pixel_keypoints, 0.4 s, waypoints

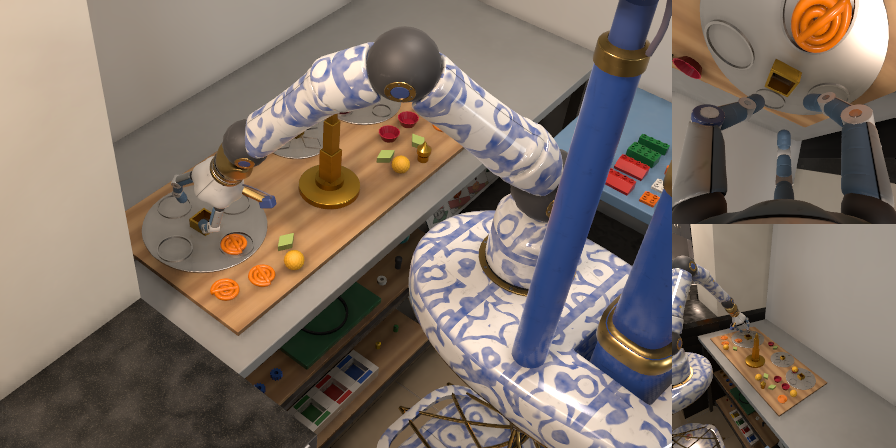R -239 -33 1583, -41 36 84, -67 51 -54, 50, tips 0 -33 147, 29 16 147, -29 17 147. Base. Camera 1188, 4 -71 -71

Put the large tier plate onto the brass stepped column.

R382441506375466505344500502i500500500m500500500 B500500500
